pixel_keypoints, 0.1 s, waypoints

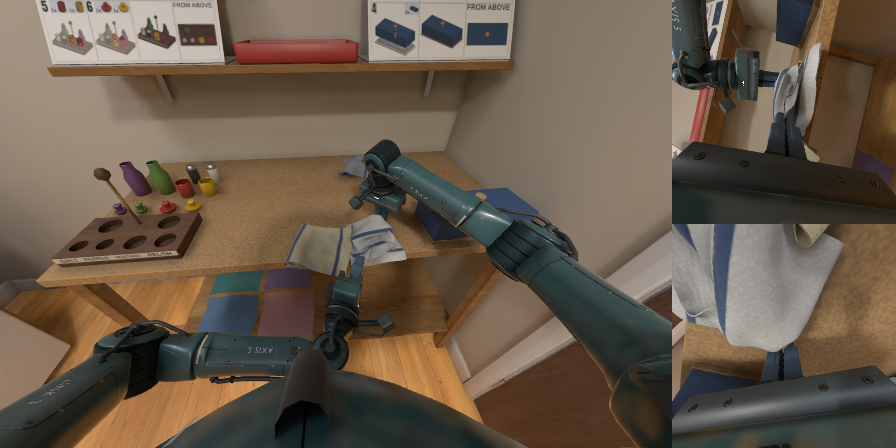R 133 -19 646, 16 59 79, -77 -43 47, 3. L 54 90 523, 32 -63 71, 1 75 67, 2. Base. Head -6 41. Camera 477, 0 -75 -66

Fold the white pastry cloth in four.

R545445500547490503542487497 L505624499521558494521552503 B500501500 E501500
